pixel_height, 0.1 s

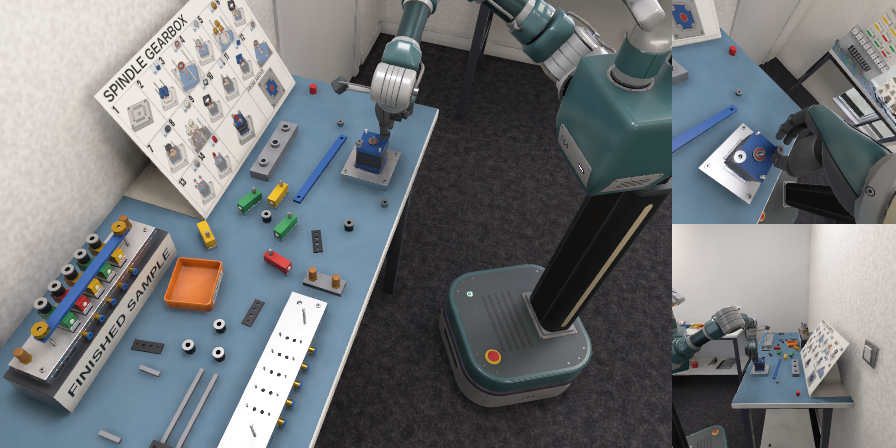R 111 803 886, 1 100 -1, 19 1 98, 21, tips 15 29 125, 24 65 125, 6 65 125, -10 40 66, -21 39 59. Base. Camera 915, 0 79 61, 100 0 0

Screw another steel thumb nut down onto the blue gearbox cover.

R385128111499440500499t500501500i500500500m500500500r500500500l500500500 B500500500
